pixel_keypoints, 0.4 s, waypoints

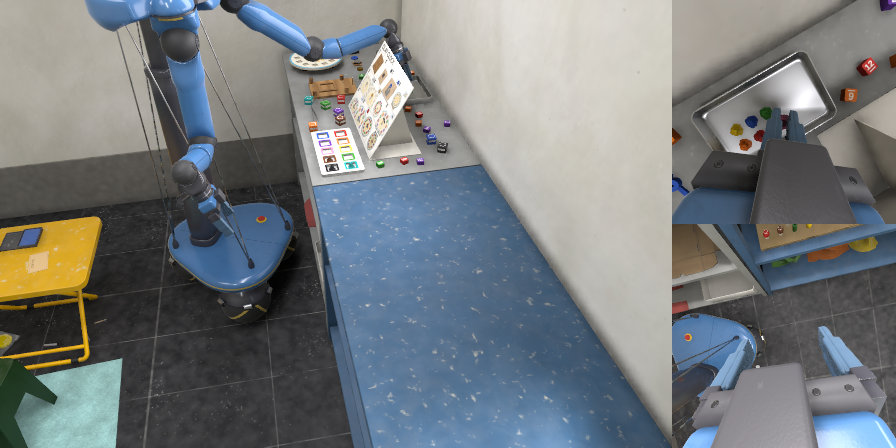R -343 -8 1785, 47 64 61, 14 62 -77, 94. L 301 -603 2346, 41 83 39, -51 56 -65, 11. Base. Camera 1884, -4 -77 -63

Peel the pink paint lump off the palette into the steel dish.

R369457500 L565260507575300509577298506 B500500500
